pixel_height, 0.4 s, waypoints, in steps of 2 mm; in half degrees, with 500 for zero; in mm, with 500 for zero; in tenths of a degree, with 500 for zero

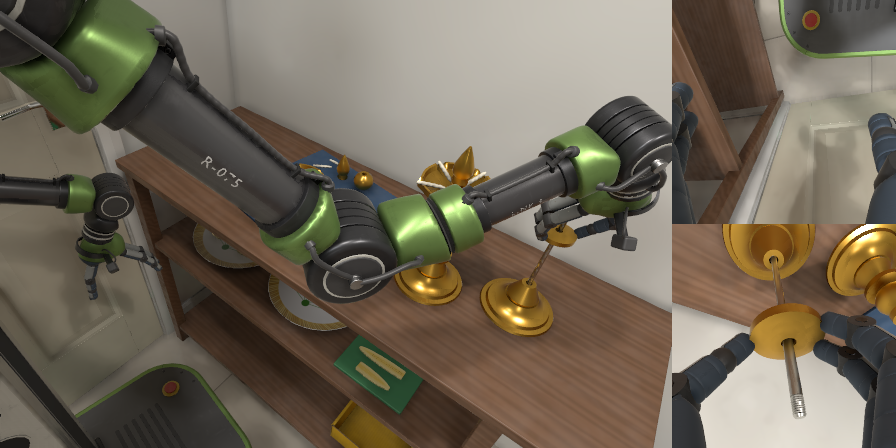R 400 437 501, -8 93 37, -100 -8 -1, 46, tips 0 -31 144, 12 34 146, -12 30 146. L -439 788 650, 14 99 9, -82 17 -54, 126, tips 0 75 145, 12 -74 147, -12 -74 147. Base. Camera 1466, 5 67 74, 100 -7 0

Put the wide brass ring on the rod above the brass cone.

R544260478500500500485t500520495i500479495m500481495 L124277339500500500500
